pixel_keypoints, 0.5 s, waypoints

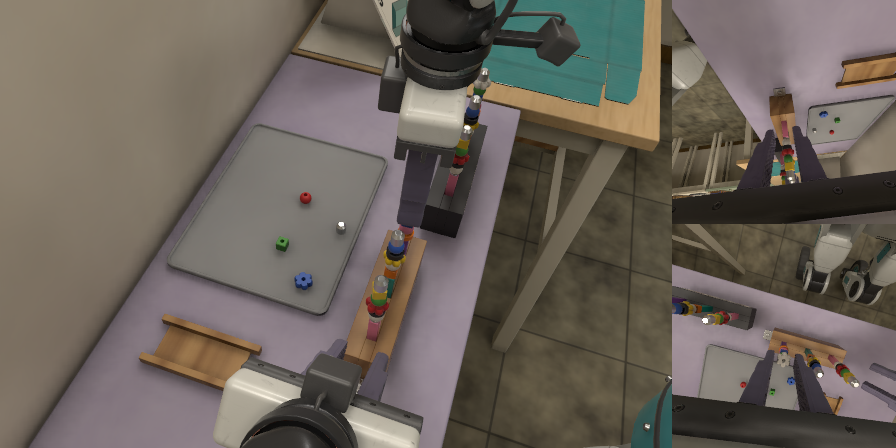R 79 -25 596, -3 61 79, -21 77 -60, 31. L 19 125 527, 22 -9 97, -94 -28 19, 28. Base. Camera 605, 3 -61 -79

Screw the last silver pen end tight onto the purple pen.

R542328547535436534528478545 L489785500 B500500500
